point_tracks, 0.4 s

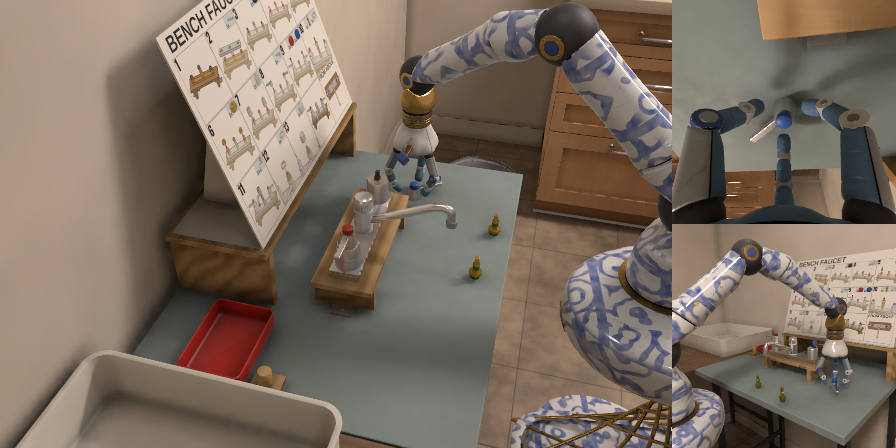R 168 -87 1470, 3 80 61, -61 -46 64, 49, tips 0 -34 146, 28 15 146, -28 16 146. Base. Camera 871, -2 -79 -61
0: (415.2, 133.6, 1.397)
1: (424.5, 189.5, 1.448)
2: (402.3, 175.8, 1.492)
3: (0.000, -0.034, 0.146)
4: (0.028, 0.015, 0.146)
5: (-0.028, 0.016, 0.146)
base: (0.000, 0.000, 0.000)

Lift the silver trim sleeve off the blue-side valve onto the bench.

0: (409.8, 111.0, 1.343)
1: (417.6, 172.1, 1.387)
2: (398.3, 154.3, 1.444)
3: (0.000, -0.038, 0.146)
4: (0.033, 0.018, 0.146)
5: (-0.033, 0.019, 0.146)
